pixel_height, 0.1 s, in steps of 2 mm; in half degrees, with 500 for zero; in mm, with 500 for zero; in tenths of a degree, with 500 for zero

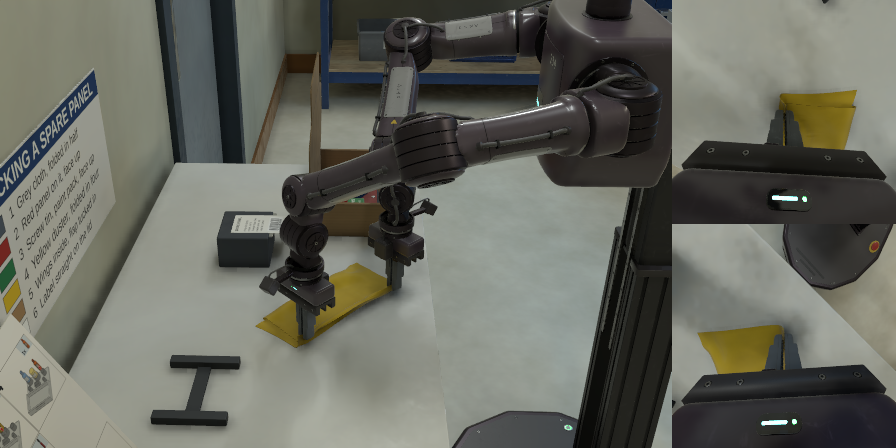R 116 891 1321, 0 100 0, 68 0 -74, 3. L -58 892 1162, 0 100 0, -68 0 73, 3. Base. Camera 1714, 0 50 87, 100 0 0

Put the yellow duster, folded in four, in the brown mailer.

R396285408500500500519 L308335408500500500519 B500500500
